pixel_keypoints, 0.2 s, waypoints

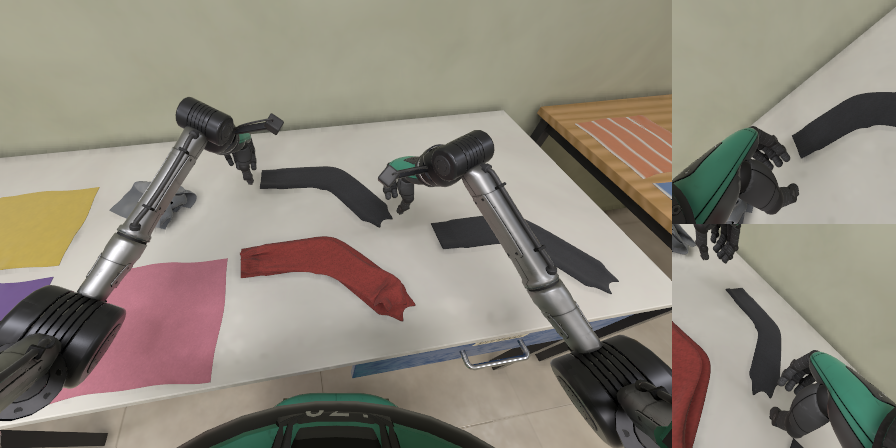R 129 -49 601, 0 62 79, -32 -74 59, 31, tips 15 24 124, 21 70 126, 4 70 126, -12 71 122, -27 73 109. L -200 -121 649, 1 62 79, 14 78 -61, 32, tips 15 -23 124, 21 -70 126, 4 -70 126, -13 -71 121, -27 -73 109. Base. Head 0 49. Camera 1359, 0 -61 -79

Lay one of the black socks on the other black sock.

R565395517559475511551448518t500500500i500500500m500500500r500500500l500500500 L402349520415430515416404520t500500499i500500501m500500500r500499500l500500500
